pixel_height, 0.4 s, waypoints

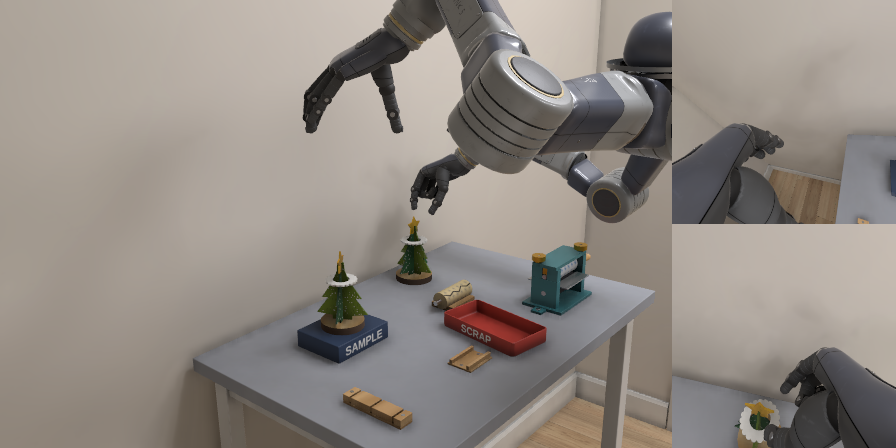R 183 483 1607, -38 87 -32, -63 1 77, 24, tips 15 20 125, 15 74 125, 6 43 75, -10 40 66, -21 39 59. L 20 181 1022, -7 99 15, 99 8 -6, 96, tips 15 12 123, 21 -106 124, 4 -106 125, -13 -107 122, -28 -104 102. Base. Camera 652, -1 31 95, 100 4 0

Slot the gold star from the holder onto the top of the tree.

R440185223500500500501t500499500i500501500m500500499r500500500l500500500 L355122472500500500500 B500500500
